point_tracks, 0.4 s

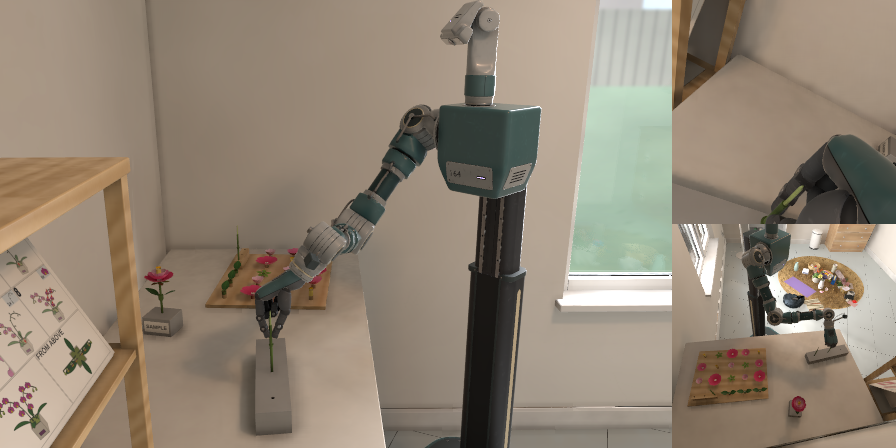R -138 230 1299, -5 100 8, -100 -5 4, 0, tips 15 40 124, 16 55 125, 7 45 63, -10 42 56, -22 42 51. Base. Camera 727, 0 -96 -28
0: (272.8, 275.2, 1.289)
1: (275.2, 330.9, 1.298)
2: (265.9, 330.4, 1.299)
3: (0.015, 0.040, 0.124)
4: (0.016, 0.055, 0.125)
5: (0.007, 0.045, 0.063)
6: (-0.010, 0.042, 0.056)
7: (-0.022, 0.042, 0.051)
base: (0.000, 0.000, 0.000)

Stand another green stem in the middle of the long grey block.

0: (273.0, 279.7, 1.292)
1: (275.5, 335.2, 1.302)
2: (266.2, 334.7, 1.302)
3: (0.017, 0.051, 0.121)
4: (0.018, 0.044, 0.121)
5: (0.007, 0.044, 0.064)
6: (-0.011, 0.042, 0.056)
7: (-0.021, 0.041, 0.051)
